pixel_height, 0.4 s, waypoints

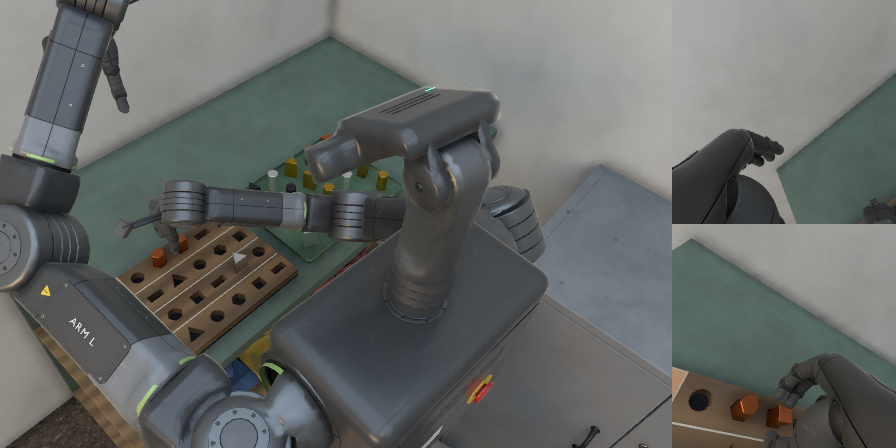R -268 899 723, 0 100 0, -52 0 85, 32, tips 15 23 124, 24 70 125, 6 70 125, -10 40 61, -22 41 55. L -314 538 720, 0 100 0, 69 0 -72, 96, tips 15 12 123, 21 -106 124, 4 -106 125, -13 -107 122, -28 -104 102. Base. Camera 992, 5 75 66, 100 -7 0

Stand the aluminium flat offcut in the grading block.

R248225096500509499501t500500500i500500500m500500500r500500505l501498503 L102084454500500500500 B500500500
